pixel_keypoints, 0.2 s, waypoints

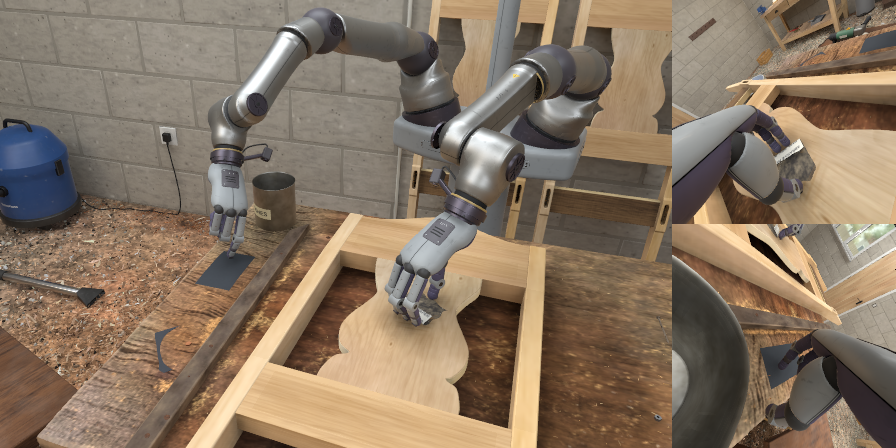R -223 35 1092, -30 86 42, 32 50 -81, 29, tips 16 16 136, 26 86 138, 6 36 98, -11 30 88. L 130 121 869, 0 86 52, 78 -32 53, 52, tips 17 -17 137, 26 -85 138, 6 -85 137, -15 -86 134. Camera 1335, 1 -86 -51

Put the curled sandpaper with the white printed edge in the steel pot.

R402450504386518506391540502t500500500i500500500m500500500r500500500 L587525507596606506564632507t500500499i500500500m500500501r500500500
